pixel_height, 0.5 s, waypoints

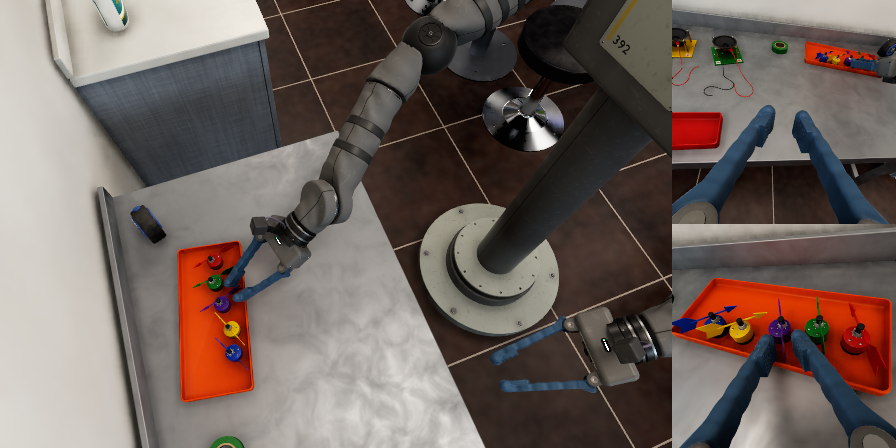R -181 847 267, -69 54 -48, -57 0 82, 19. L 262 699 92, -86 47 -18, -20 0 98, 22. Camera 884, 1 90 43, 100 -1 0

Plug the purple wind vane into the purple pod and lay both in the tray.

R236280067 L504370186500500500500
